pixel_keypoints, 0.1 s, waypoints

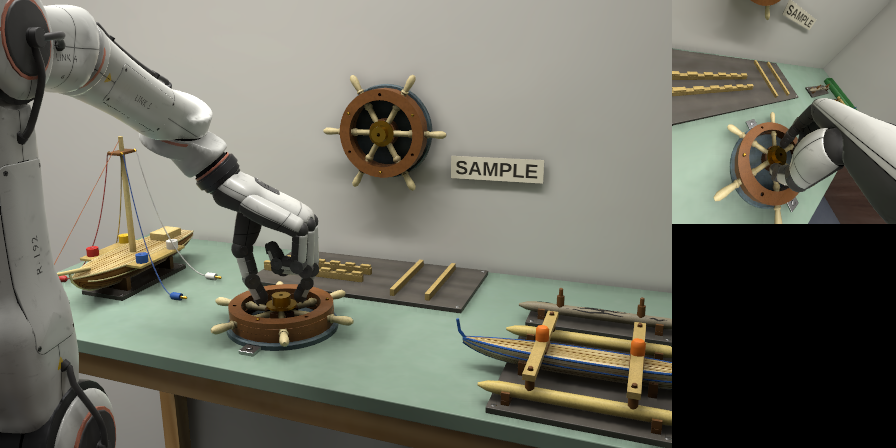R -83 100 1055, 2 97 25, 99 -6 13, 21, tips 22 37 176, 21 96 178, 9 62 105, -14 57 94, -30 56 85. Base. Camera 436, -3 -96 -27

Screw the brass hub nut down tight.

R440482498434602493453593507t500500500i501499500m500500500l500500500 B500500500
